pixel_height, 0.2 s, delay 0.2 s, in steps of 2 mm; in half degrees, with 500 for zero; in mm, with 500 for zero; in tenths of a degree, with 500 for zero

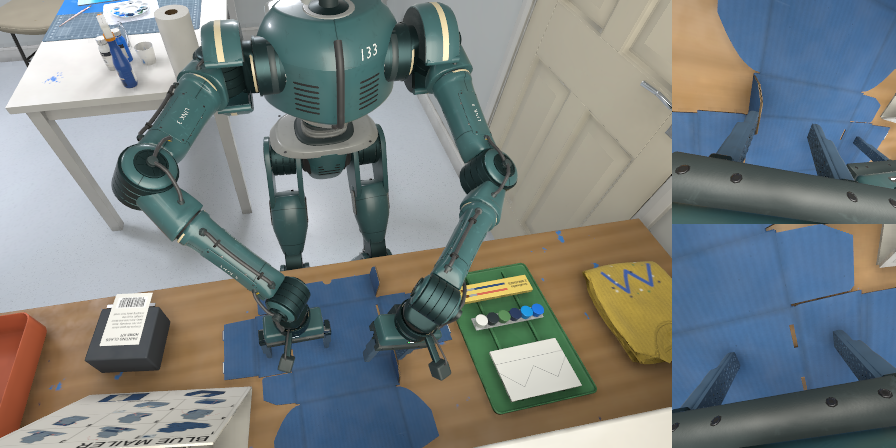R -81 821 315, 0 100 -1, -98 0 -18, 110. L 93 752 275, -29 96 -6, -94 -29 -17, 59. Base. Camera 1576, 0 79 62, 100 0 0

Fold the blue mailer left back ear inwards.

R297347372501500500500 L365364389499500512501 B500500500
